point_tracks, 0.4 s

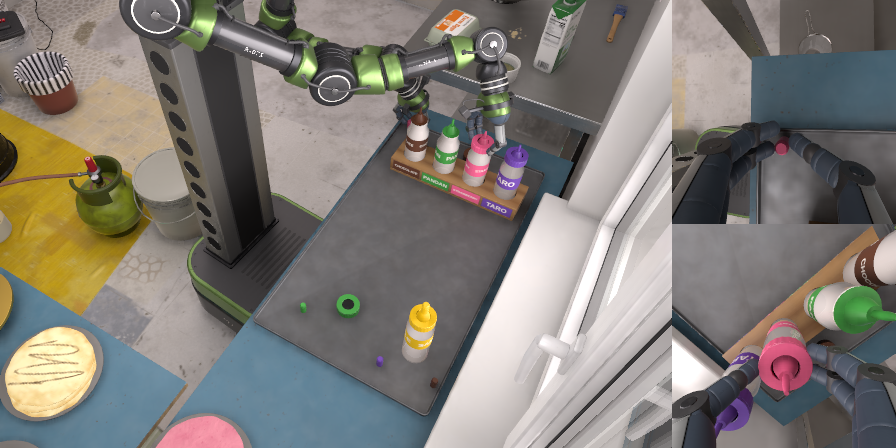R 354 -198 1352, 0 60 80, -41 -73 55, 44, tips 0 -31 145, 12 30 146, -12 31 147. L 217 -298 1619, 8 31 95, 81 53 -24, 11, tips 0 14 146, 12 -13 147, -12 -16 147. Base. Camera 1137, -1 -61 -79
0: (493.6, 101.8, 1.257)
1: (489.9, 149.3, 1.335)
2: (475.2, 132.1, 1.370)
3: (0.000, -0.031, 0.145)
4: (0.012, 0.030, 0.146)
5: (-0.012, 0.031, 0.147)
10: (412.6, 97.6, 1.505)
11: (415.1, 121.8, 1.616)
12: (406.0, 116.6, 1.623)
13: (0.000, 0.014, 0.146)
14: (0.012, -0.013, 0.147)
15: (-0.012, -0.016, 0.147)
base: (0.000, 0.000, 0.000)

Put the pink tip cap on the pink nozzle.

0: (493.5, 101.8, 1.257)
1: (490.6, 150.4, 1.333)
2: (474.3, 130.9, 1.372)
3: (0.000, -0.035, 0.145)
4: (0.012, 0.035, 0.147)
5: (-0.012, 0.035, 0.147)
10: (412.4, 97.7, 1.505)
11: (413.4, 120.9, 1.617)
12: (407.5, 117.4, 1.622)
13: (0.000, 0.002, 0.140)
14: (0.012, -0.004, 0.143)
15: (-0.012, -0.005, 0.143)
